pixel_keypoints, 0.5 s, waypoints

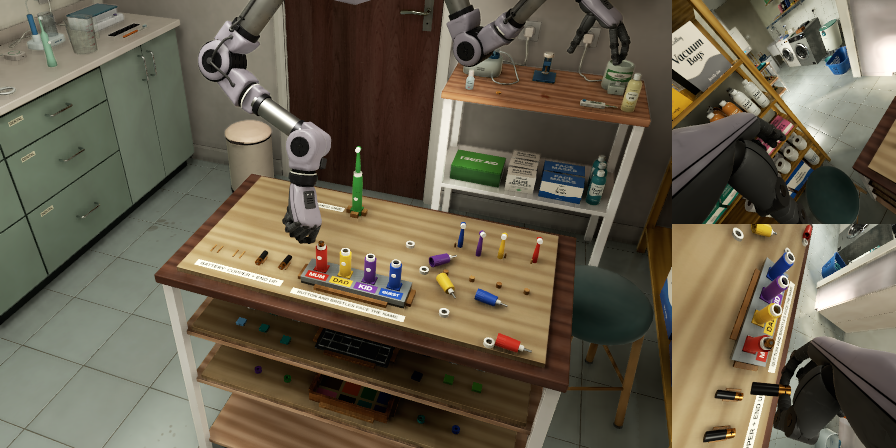R -105 28 1371, -53 64 56, 54 76 -36, 1, tips 15 35 107, 22 56 109, 5 45 62, -12 43 56, -28 40 50. L 647 -425 1451, 0 82 58, -75 -38 54, 96, tips 15 12 123, 26 -105 124, 5 -106 125, -16 -106 122, -40 -102 103. Base. Camera 953, 0 -82 -58

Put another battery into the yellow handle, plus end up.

R517449517482504474484509472t504515492i499487492m500500500r500500500l500499501 L768172500
